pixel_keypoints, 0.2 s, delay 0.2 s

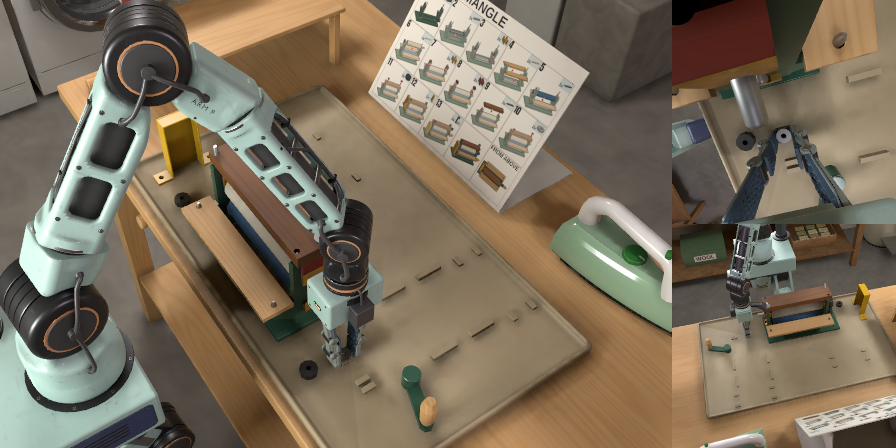R 13 197 1263, -1 66 75, 83 -41 37, 24. Base. Camera 1112, 0 -66 -75

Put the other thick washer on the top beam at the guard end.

R508578457501653465513646457 B500500500
